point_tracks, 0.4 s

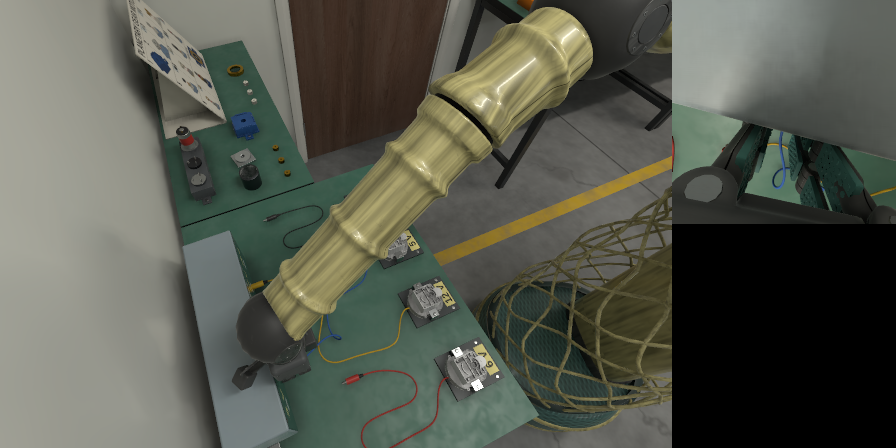R -79 255 619, 1 55 84, -39 -77 51, 22. Camera 720, -2 -55 -84
0: (283.0, 345.5, 0.518)
1: (296.2, 372.4, 0.608)
2: (288.7, 350.0, 0.630)

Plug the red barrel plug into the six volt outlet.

0: (313.0, 352.7, 0.491)
1: (322.1, 379.7, 0.581)
2: (314.0, 355.7, 0.603)
